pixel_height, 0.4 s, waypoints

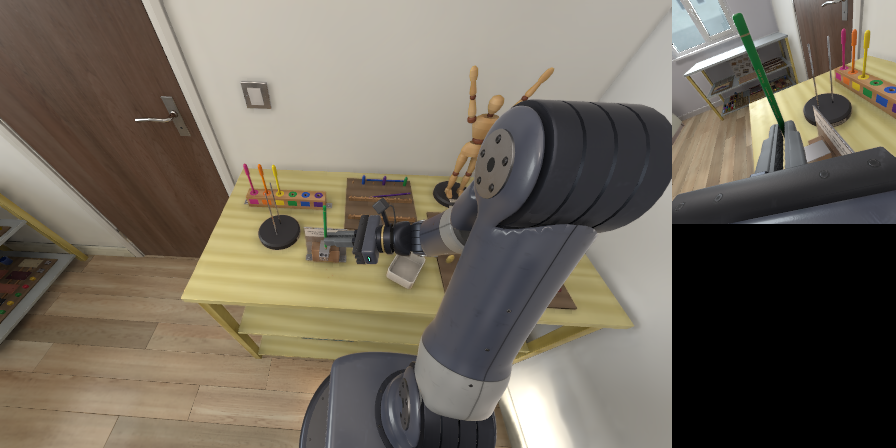R -13 495 369, -93 31 22, 24 1 97, 6. Base. Head 4 50. Camera 662, 0 76 64, 100 0 0

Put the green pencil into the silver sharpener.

R329243148500500500494 B500501500 E500499
